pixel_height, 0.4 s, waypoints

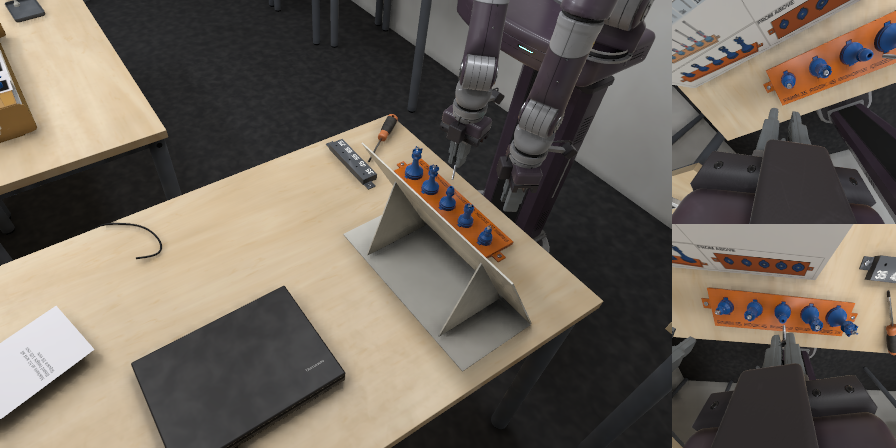R 282 778 897, 0 100 1, -75 -1 66, 8. L 378 792 775, 0 100 1, 3 -1 100, 18. Base. Camera 942, 0 75 67, 100 0 0

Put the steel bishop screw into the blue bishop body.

R456160156500500500492 L509200149 B500500500
